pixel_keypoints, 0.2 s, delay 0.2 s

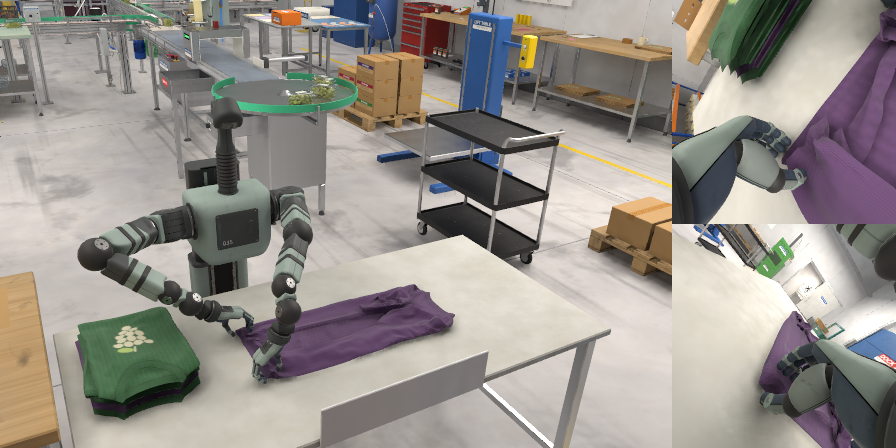R -297 327 1869, 25 81 52, 86 -43 25, 36, tips 13 15 104, 17 64 106, 4 64 105, -10 64 102. L -184 416 1693, 20 84 51, 89 -37 27, 36, tips 13 -15 104, 18 -63 105, 3 -64 105, -10 -64 102. Base. Camera 1925, 2 -90 -43

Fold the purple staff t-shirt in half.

R391614501394665500413649501t500500500i500499500m500500500r500500500 L423674501444713502424728501t500501500i500500500m500499500r500500500
